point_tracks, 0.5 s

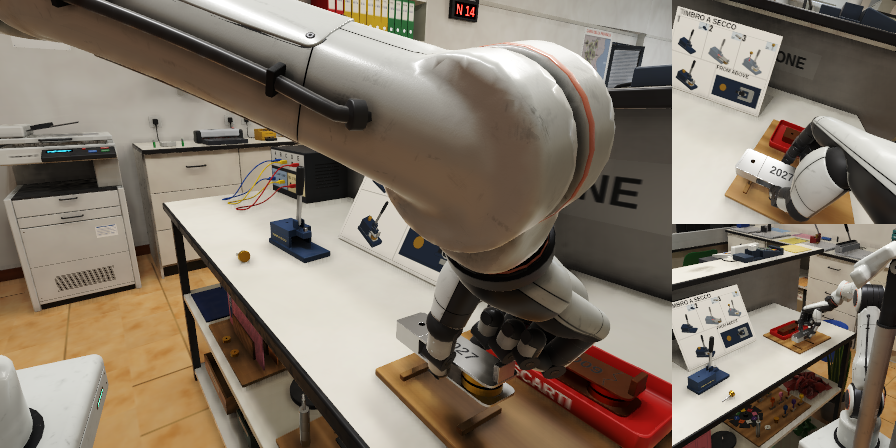R 134 139 398, -16 81 56, 87 -15 47, 15, tips 21 40 176, 22 90 177, 10 61 95, -14 57 85, -30 57 77. Base. Camera 323, -1 -96 -29
0: (506.9, 269.7, 0.331)
1: (447.9, 358.0, 0.390)
2: (470.9, 347.7, 0.406)
3: (0.021, 0.040, 0.176)
4: (0.022, 0.090, 0.177)
5: (0.010, 0.061, 0.095)
6: (-0.014, 0.057, 0.085)
7: (-0.030, 0.057, 0.077)
base: (0.000, 0.000, 0.000)

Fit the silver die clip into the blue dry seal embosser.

0: (507.9, 260.3, 0.329)
1: (452.7, 348.0, 0.392)
2: (466.3, 342.1, 0.401)
3: (0.023, 0.063, 0.170)
4: (0.025, 0.069, 0.171)
5: (0.010, 0.063, 0.090)
6: (-0.014, 0.059, 0.080)
7: (-0.030, 0.058, 0.074)
